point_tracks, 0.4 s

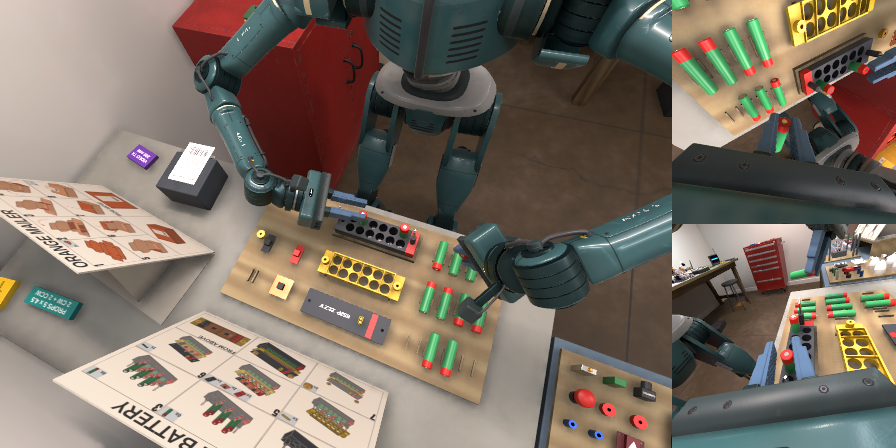R 50 -29 685, 97 22 11, -15 89 -43, 23. L 230 54 586, -7 -2 100, -56 -82 -6, 17. Base. Camera 701, -11 -43 -89
0: (302.2, 196.0, 0.671)
1: (360.0, 200.1, 0.694)
2: (357.6, 218.1, 0.676)
10: (503.8, 263.2, 0.466)
11: (458.9, 245.2, 0.585)
12: (470.1, 262.1, 0.587)
base: (0.000, 0.000, 0.000)

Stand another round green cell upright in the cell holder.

0: (325.7, 161.9, 0.603)
1: (374.4, 186.5, 0.667)
2: (376.8, 199.2, 0.635)
10: (487.6, 250.0, 0.454)
11: (435.0, 224.9, 0.563)
12: (434.1, 236.2, 0.567)
